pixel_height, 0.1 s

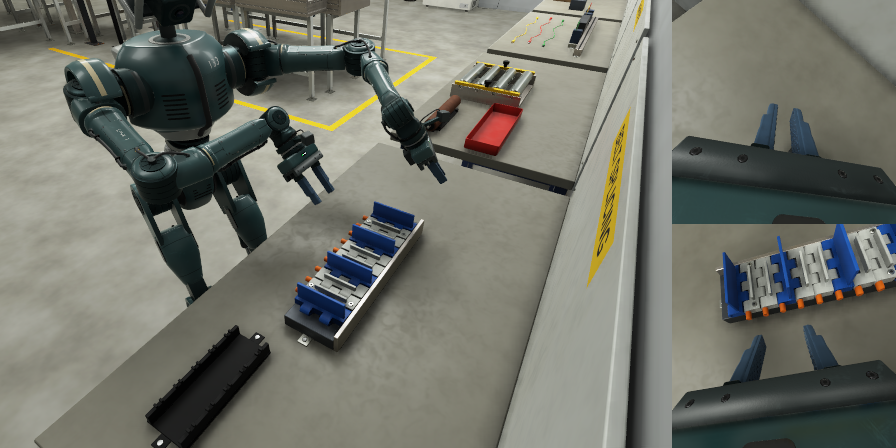R -26 578 845, 56 75 -35, -52 0 -85, 50. L 278 559 905, 61 79 -3, -4 -1 -100, 18. Base. Camera 707, 1 62 78, 100 -1 0

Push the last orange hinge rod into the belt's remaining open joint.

R319189137500500500500 L440175149 B500500500
